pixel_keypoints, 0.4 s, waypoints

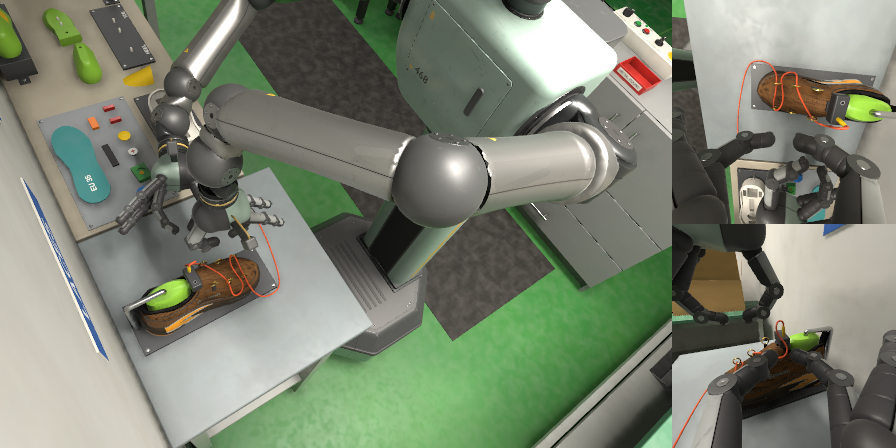R -285 1 870, 23 90 -36, -93 10 -35, 13, tips 0 -16 145, 23 103 129, 0 15 147, -23 103 129. L -203 28 846, -15 50 85, -81 43 -39, 18, tips 0 19 129, 23 -102 129, 0 -17 131, -23 -103 129. Base. Camera 1779, 20 -47 -86

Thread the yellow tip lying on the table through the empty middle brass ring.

R340416501357497502336501499t500500500i500501500m500500500r500501500 L424432563409487557428473560t500500500i500500501m500500500r500500500 B500500500
